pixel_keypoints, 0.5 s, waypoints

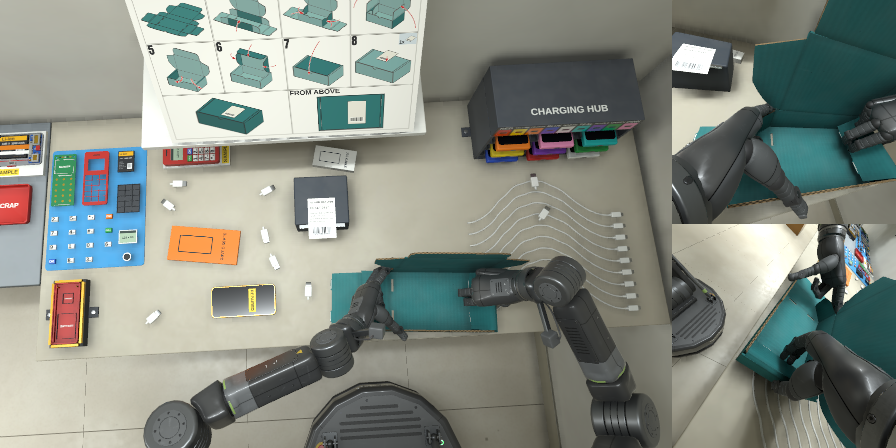R 326 162 1111, 16 21 96, -99 5 15, 36, tips 15 28 126, 21 80 125, 4 79 126, -9 28 79, -21 41 51. L 139 166 1103, 77 14 62, 13 92 -37, 96, tips 12 28 115, 24 -134 107, 4 -127 121, -9 -33 68, -20 -34 62. Base. Camera 1984, 0 -22 -98

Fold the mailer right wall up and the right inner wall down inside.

R669603502659610507639610498t496504497i500499500m501499499r500498498l500500500 L523610502567655502559577502t497496501i501501501m501509504r500500499l501499500 B500500500
